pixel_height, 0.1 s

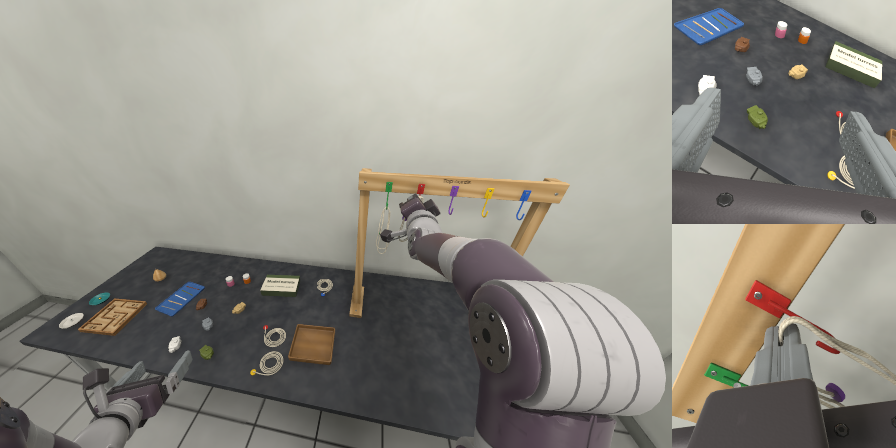R 222 271 582, 17 0 99, 66 74 -12, 2. L -408 558 282, -17 40 90, 98 -7 21, 94. Base. Head -10 31. Camera 808, 0 52 86, 100 0 0

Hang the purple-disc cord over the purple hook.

R418199544502500518498 L162364251 B500500500
